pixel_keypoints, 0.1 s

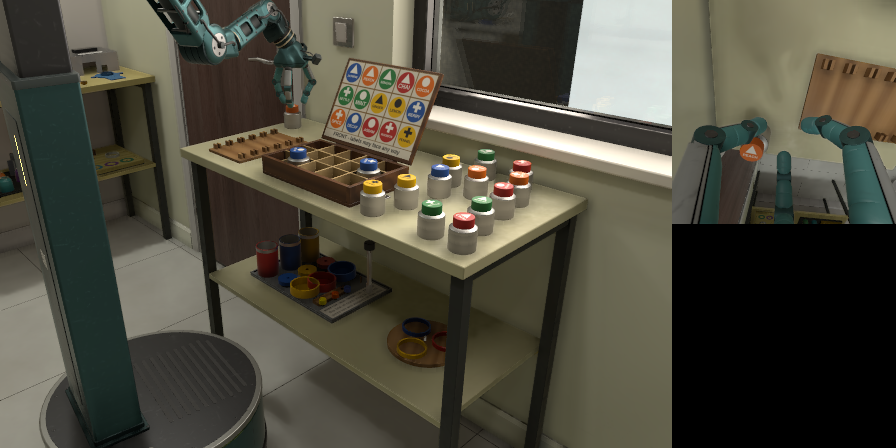R -121 -348 1736, 1 91 41, -92 17 -35, 46, tips 0 -32 152, 27 16 152, -27 16 152. Base. Camera 498, -1 -91 -42

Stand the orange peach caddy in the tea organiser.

R453246525465308524446311525t500500500i500500500m499500500 B500500500
